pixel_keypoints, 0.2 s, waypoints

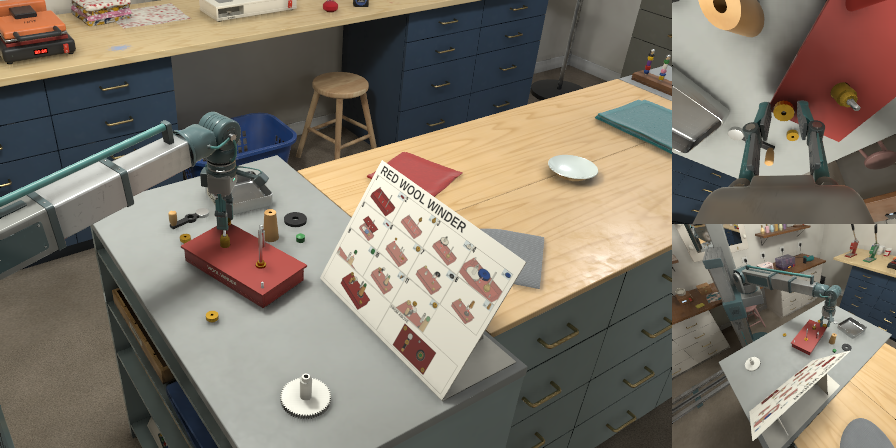R -261 -12 1646, -3 83 55, -14 55 -83, 34. Base. Camera 986, 4 -83 -56

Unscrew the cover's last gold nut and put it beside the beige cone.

R386425500398485496380497504 B500500500
